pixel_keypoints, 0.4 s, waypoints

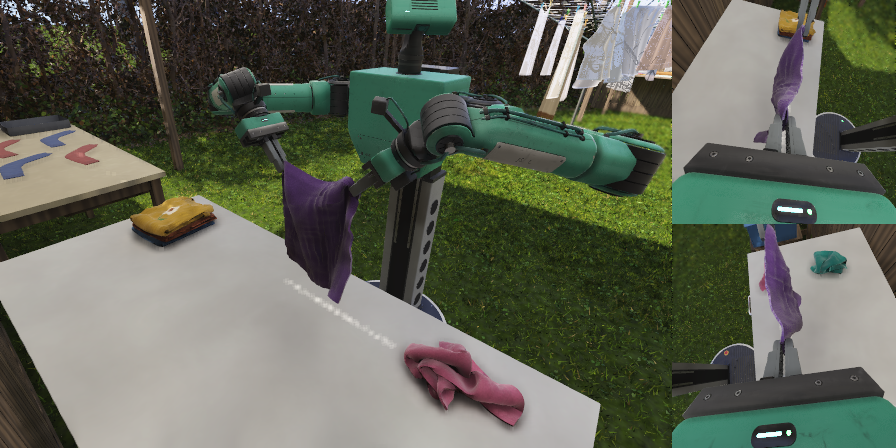R -125 -135 807, 48 88 1, -65 36 -67, 4. L 44 -70 680, -60 39 70, 59 -38 71, 7. Base. Camera 1461, 3 -87 -49

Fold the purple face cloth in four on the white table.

R421341497448407496443410501 L566401494527443502518451498 B500500500
